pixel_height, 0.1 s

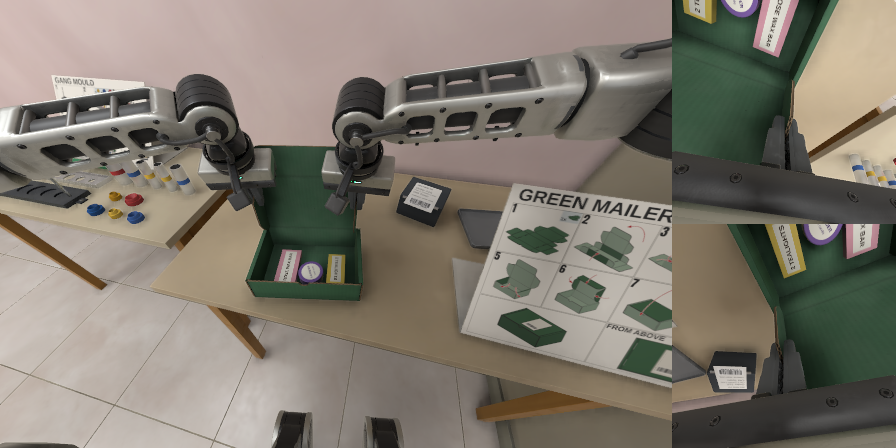R 42 298 350, 6 94 33, -98 0 18, 2. L -164 297 360, -3 94 34, -100 0 -10, 2. Base. Head 3 46. Camera 480, 0 72 70, 100 0 0

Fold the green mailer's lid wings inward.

R359202183500475500498 L253199183500522500498
